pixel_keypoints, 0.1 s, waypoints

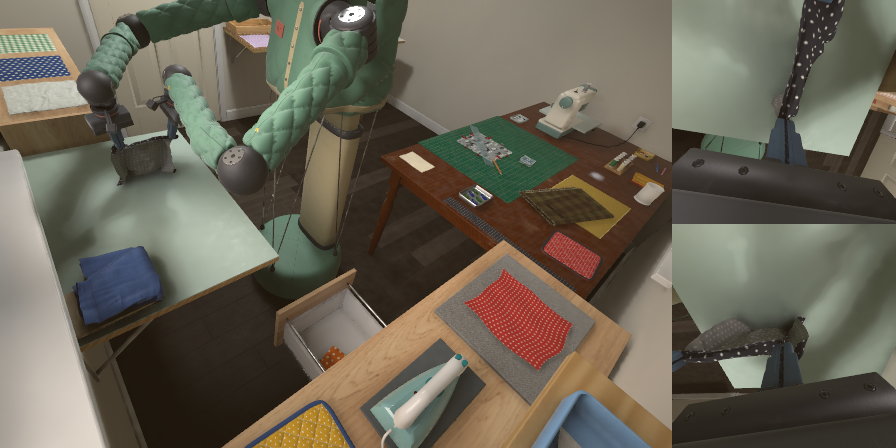R -705 -260 1095, -20 57 80, -72 47 -52, 2. L -580 -316 1184, -41 65 64, -62 -71 32, 2. Base. Camera 1663, 16 -71 -69

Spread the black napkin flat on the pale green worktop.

R279356501296396505286401500 L346341502339378505344387502 B500500500
